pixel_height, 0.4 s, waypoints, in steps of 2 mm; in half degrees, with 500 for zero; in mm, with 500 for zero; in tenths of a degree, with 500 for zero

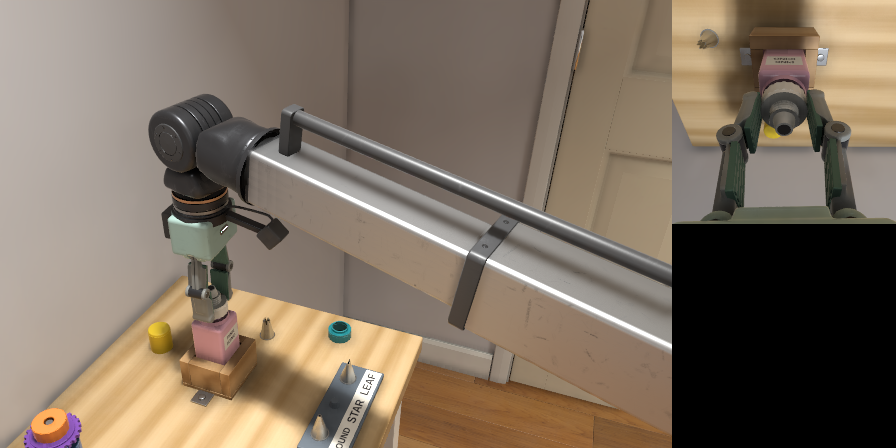R -152 498 632, 0 100 0, -32 0 -95, 37. Base. Camera 1449, 0 52 85, 100 -1 0

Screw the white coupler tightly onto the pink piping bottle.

R211299474500501500510 B500500500
